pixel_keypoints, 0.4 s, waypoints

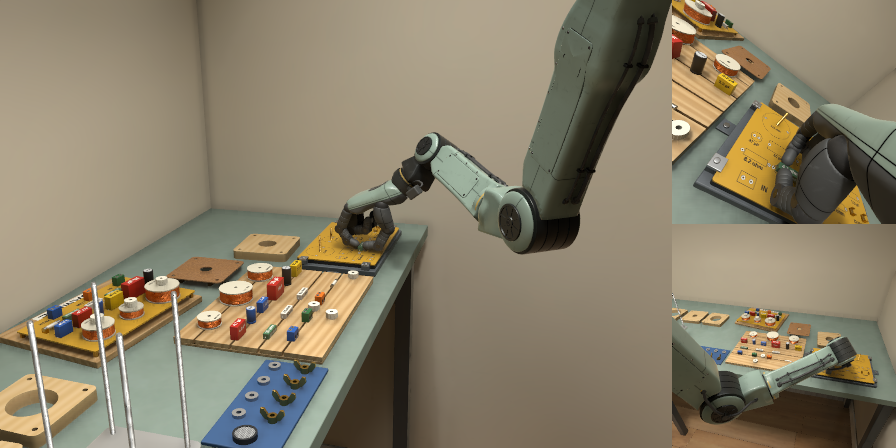R 54 55 1408, -11 93 34, -92 -22 31, 0, tips 22 44 128, 24 69 130, 8 53 78, -13 50 70. Camera 503, -1 -95 -30

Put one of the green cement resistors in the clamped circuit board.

R531458500t501502499i500497499m500500500r500500500
